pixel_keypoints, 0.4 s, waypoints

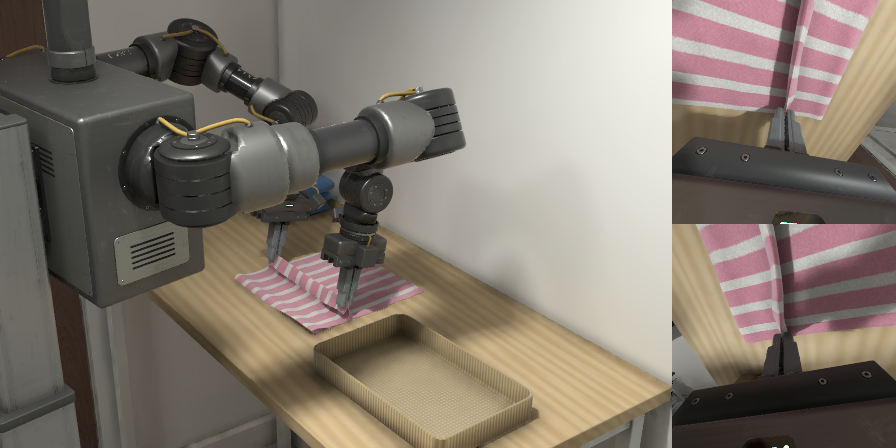R 16 135 1727, -18 95 27, 78 -4 63, 2. L -123 57 1905, -18 95 27, -78 4 -62, 2. Base. Camera 867, 0 -91 -41

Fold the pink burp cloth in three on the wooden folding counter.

R521518501502611500509610498 L448457500432543499439543497 B500500500
